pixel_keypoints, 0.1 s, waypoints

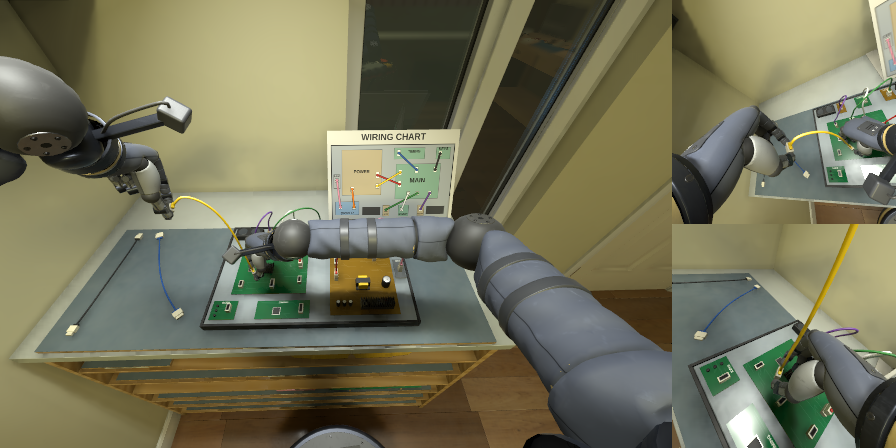R -200 111 622, -28 76 59, -54 -64 55, 14, tips 16 26 125, 16 66 125, 6 43 74, -10 40 66, -22 39 60. L -279 -30 419, 0 70 71, 36 66 -65, 5, tips 15 -32 124, 16 -59 126, 7 -45 63, -10 -43 56, -22 -42 51. Base. Camera 626, 0 -70 -71

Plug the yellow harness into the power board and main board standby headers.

R423513500420573504416561497t500502500i500497500m500500499r500500500l500500500 L289369497332478503332466495t501491498i502509497m500500500r500500500l500500500 B500500500
